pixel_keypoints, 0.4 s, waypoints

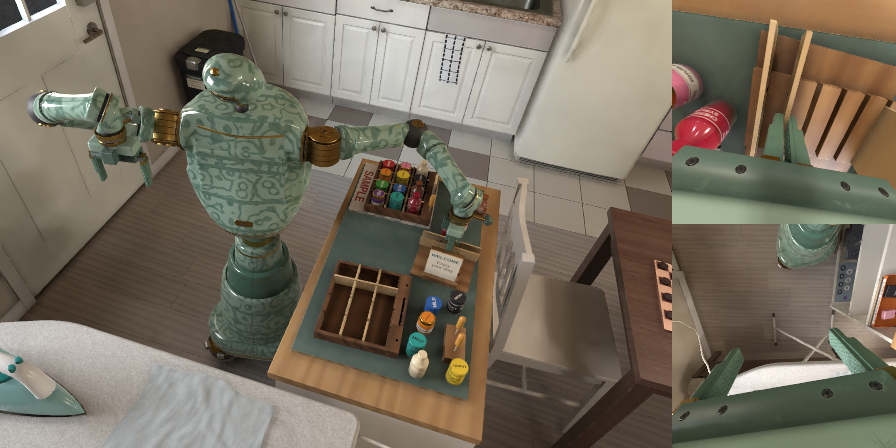R -548 -120 1227, -6 71 70, 99 12 -3, 110. L 370 71 1526, -6 71 70, -37 63 -68, 4. Base. Camera 1149, 6 -71 -70

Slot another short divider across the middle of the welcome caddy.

R278373500 L611464413601511420603507416 B500500500
